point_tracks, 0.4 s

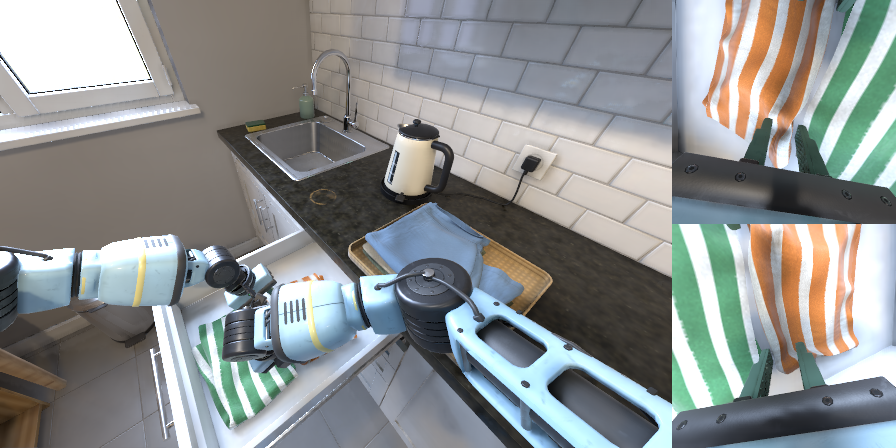R -94 295 583, 28 52 81, 75 -64 16, 31. L -173 214 672, 36 60 72, -76 64 -14, 31. Base. Head 0 42. Camera 1410, 0 -74 -67
0: (270.4, 340.9, 0.486)
1: (286.8, 355.3, 0.579)
2: (303.5, 339.8, 0.587)
10: (243.9, 282.8, 0.586)
11: (264.1, 307.7, 0.668)
12: (278.9, 295.0, 0.675)
base: (0.000, 0.000, 0.000)
head: (0.001, 0.732)

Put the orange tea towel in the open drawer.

0: (264.1, 335.5, 0.465)
1: (279.4, 353.6, 0.556)
2: (298.5, 336.8, 0.566)
10: (237.7, 276.2, 0.565)
11: (257.2, 304.6, 0.645)
12: (273.9, 291.0, 0.654)
